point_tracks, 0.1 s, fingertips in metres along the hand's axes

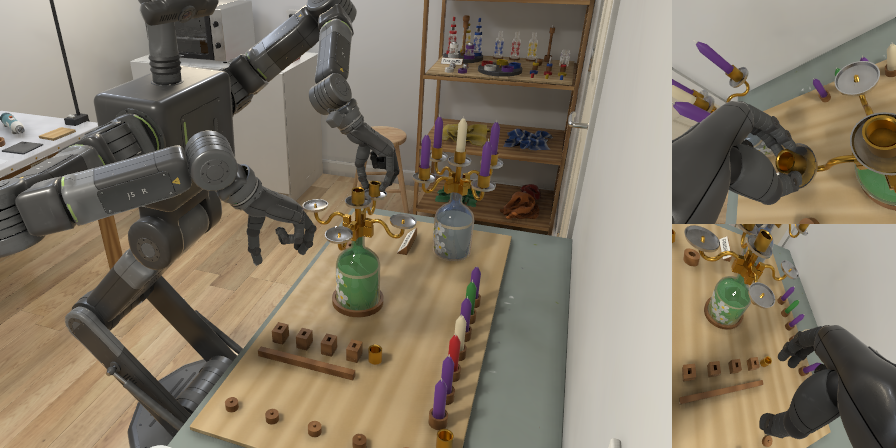R -98 46 1001, 1 88 47, 87 -24 43, 64, tips 15 7 125, 24 86 126, 6 86 126, -10 41 66, -21 39 60. L 88 -90 1301, -1 90 43, -100 -5 8, 22, tips 15 -27 125, 24 -63 126, 6 -64 125, -10 -40 66, -21 -39 59. Base. Camera 1571, -2 -88 -48
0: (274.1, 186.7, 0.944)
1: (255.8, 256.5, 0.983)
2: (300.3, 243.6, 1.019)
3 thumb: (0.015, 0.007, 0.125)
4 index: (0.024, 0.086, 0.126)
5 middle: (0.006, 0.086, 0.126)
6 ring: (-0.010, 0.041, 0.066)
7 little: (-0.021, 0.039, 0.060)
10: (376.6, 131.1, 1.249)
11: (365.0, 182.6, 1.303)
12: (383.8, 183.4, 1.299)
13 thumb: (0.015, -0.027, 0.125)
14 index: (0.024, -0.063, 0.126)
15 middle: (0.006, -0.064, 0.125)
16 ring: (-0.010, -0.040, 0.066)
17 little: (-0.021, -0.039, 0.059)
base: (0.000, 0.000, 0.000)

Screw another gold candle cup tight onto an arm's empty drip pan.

0: (274.0, 186.6, 0.945)
1: (255.7, 256.5, 0.983)
2: (300.4, 243.5, 1.020)
6 ring: (-0.010, 0.041, 0.065)
10: (376.0, 131.2, 1.249)
11: (368.0, 182.3, 1.305)
12: (380.0, 183.7, 1.297)
13 thumb: (0.016, -0.032, 0.123)
14 index: (0.023, -0.059, 0.124)
15 middle: (0.006, -0.062, 0.125)
